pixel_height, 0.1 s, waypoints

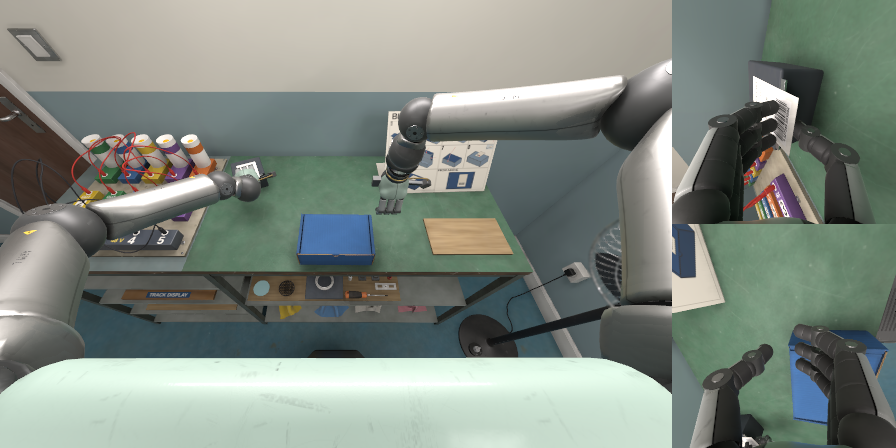R 154 533 460, 0 98 20, -1 20 -98, 25, tips 0 -22 145, 23 20 146, 0 20 146, -23 20 146. L -329 599 632, -32 57 76, 24 82 -52, 13, tips 0 15 144, 23 -15 147, 0 -15 147, -23 -16 147. Base. Head 0 54. Camera 680, 0 82 58, 100 0 0

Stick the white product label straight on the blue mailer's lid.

R384202147500500500501t500500500i500500500m500499500r500500500 L249179080499500500506t500506501i500499500m500499500r500499500 B500499500 E499499
